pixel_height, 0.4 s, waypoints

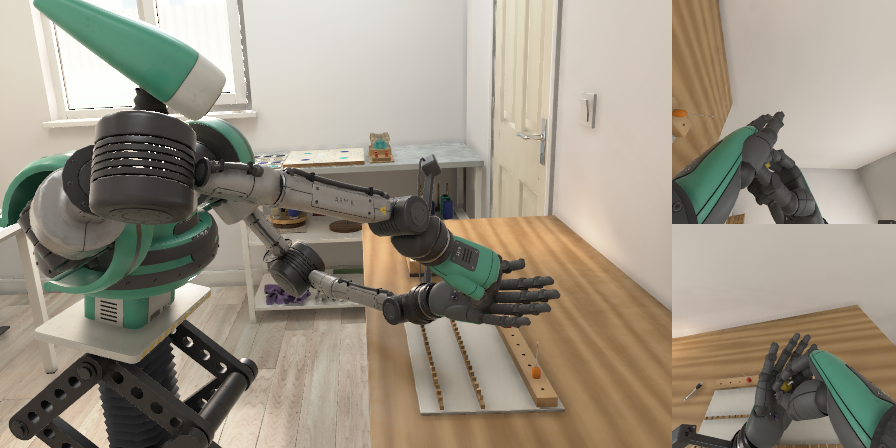R 189 351 854, 9 69 72, 94 19 -30, 0, tips 16 46 122, 25 54 124, 4 49 122, -10 40 61, -21 40 55. L 200 311 817, -1 -73 -68, -95 -21 25, 30, tips 55 -104 74, 27 -144 96, 5 -153 102, -18 -144 98, -40 -122 85. Base. Camera 522, -1 28 96, 100 5 0

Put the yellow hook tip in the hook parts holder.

R471280172500500500500t503524488i495486495m501489495r500501495l500501497 L483265209501500500499t499499500i500500501m500501501r500500500l500500501 B500500500
